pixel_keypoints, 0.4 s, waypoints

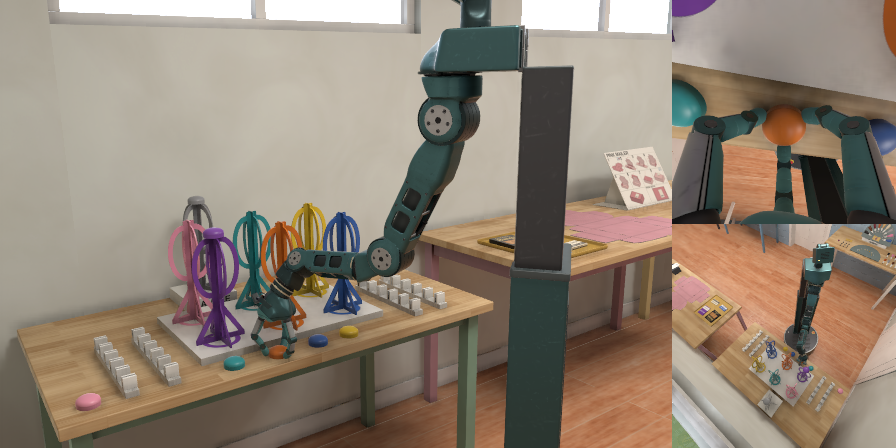R -151 329 1637, 2 97 22, 97 -7 22, 48, tips 0 -32 152, 28 16 152, -28 16 152. Base. Camera 1416, -2 -97 -22

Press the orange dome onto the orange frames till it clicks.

R437589496429655498450652495t500513495i482489492m520488492 B500500500
